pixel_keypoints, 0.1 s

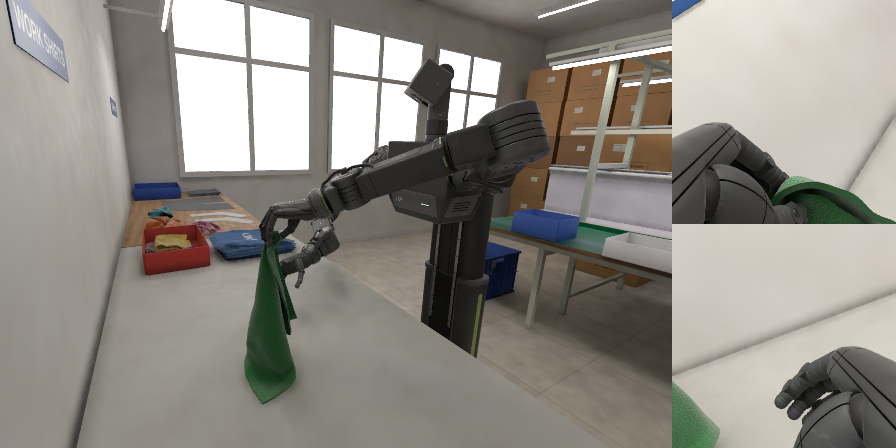R -135 167 904, -5 72 -69, -100 -3 3, 43, tips 12 12 104, 18 67 105, 3 67 105, -11 67 102, -23 69 92. L -135 35 690, -46 86 20, 89 44 14, 0, tips 15 -35 103, 16 -49 106, 3 -44 104, -11 -41 102, -23 -42 92. Base. Camera 514, 3 -97 -24

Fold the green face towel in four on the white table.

R453536508459587509435585509t500500500i500500500m500500500r500500500l500500500 L455446512435523511427517511t500483493i500513495m500504498r500499500l500500500 B496508500
